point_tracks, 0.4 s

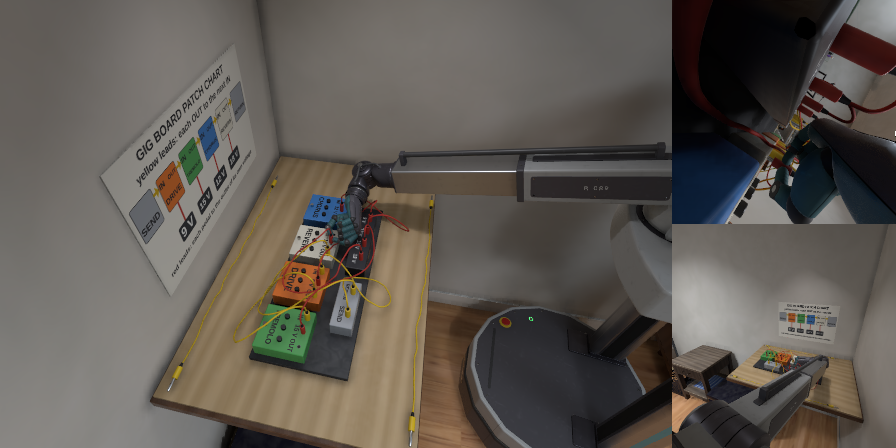R -20 42 1078, -84 53 -15, 51 66 -55, 0, tips 19 37 104, 19 57 104, 7 32 70, -8 28 64, -17 31 56. Base. Camera 902, -1 -69 -72
0: (363.4, 215.4, 1.096)
1: (326.1, 235.5, 1.084)
2: (329.7, 240.4, 1.073)
3: (0.019, 0.037, 0.104)
4: (0.019, 0.057, 0.104)
5: (0.007, 0.032, 0.070)
6: (-0.008, 0.028, 0.064)
7: (-0.017, 0.031, 0.056)
base: (0.000, 0.000, 0.000)

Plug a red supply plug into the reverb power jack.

0: (363.1, 216.1, 1.098)
1: (325.9, 236.2, 1.086)
2: (329.5, 241.0, 1.075)
3: (0.019, 0.044, 0.099)
4: (0.020, 0.052, 0.101)
6: (-0.008, 0.029, 0.063)
7: (-0.016, 0.031, 0.058)
